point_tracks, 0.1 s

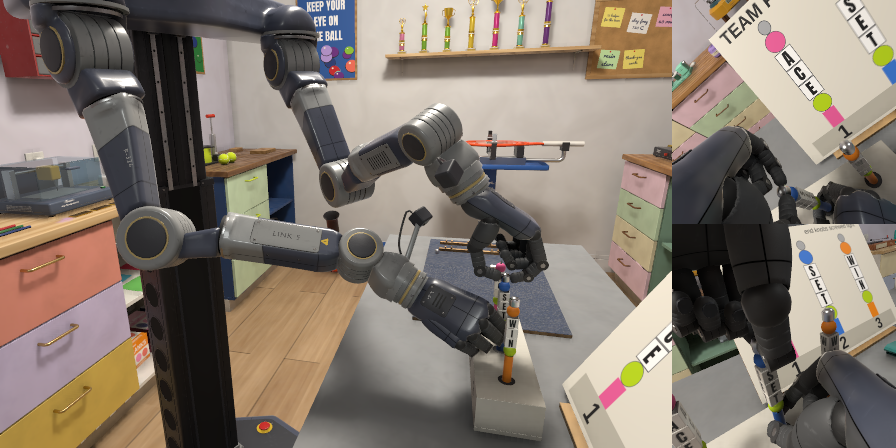R 241 162 634, 73 56 41, 42 11 -90, 0, tips 15 36 124, 16 56 125, 6 45 63, -10 43 56, -22 41 51. L 241 84 616, 2 96 27, -97 -5 24, 4, tips 18 -33 106, 18 -58 108, 7 -45 78, -10 -41 70, -21 -39 63. Base. Camera 412, -2 -96 -28
0: (448.3, 293.8, 0.585)
1: (493.9, 331.5, 0.643)
2: (504.3, 336.1, 0.625)
3: (0.015, 0.036, 0.124)
4: (0.016, 0.056, 0.125)
5: (0.006, 0.045, 0.063)
6: (-0.010, 0.043, 0.056)
7: (-0.022, 0.041, 0.051)
10: (512.0, 199.6, 0.583)
11: (495.8, 281.3, 0.618)
12: (513.5, 282.6, 0.613)
13: (0.018, -0.033, 0.106)
14: (0.018, -0.058, 0.108)
15: (0.007, -0.045, 0.078)
16: (-0.010, -0.041, 0.070)
17: (-0.021, -0.039, 0.063)
base: (0.000, 0.000, 0.000)

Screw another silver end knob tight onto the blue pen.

0: (447.9, 293.7, 0.585)
1: (493.6, 331.4, 0.643)
2: (504.0, 336.0, 0.625)
3: (0.016, 0.051, 0.119)
4: (0.019, 0.040, 0.118)
7: (-0.021, 0.040, 0.052)
10: (511.9, 199.5, 0.583)
11: (497.1, 281.3, 0.618)
12: (512.1, 282.4, 0.613)
13: (0.018, -0.036, 0.106)
14: (0.018, -0.055, 0.108)
17: (-0.021, -0.039, 0.062)
